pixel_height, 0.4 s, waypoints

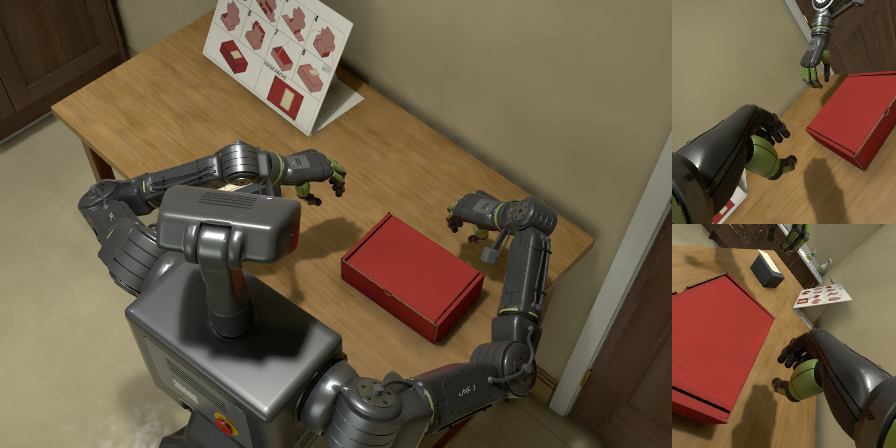R 247 1378 1017, -5 97 22, -75 -18 64, 24, tips 14 27 124, 21 67 125, 4 67 125, -12 68 122, -27 70 109. L -34 1299 1052, 30 95 13, -88 32 -36, 30, tips 15 -25 124, 21 -69 125, 4 -69 125, -12 -70 122, -28 -72 109. Base. Camera 1497, -1 80 60, 100 1 0

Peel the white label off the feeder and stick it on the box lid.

R464230125499500499501t500500500i500500500m500500500r500500500l500500500 L316194194501499497500t500500500i500500500m500500500r500500500l500501500 B500500500
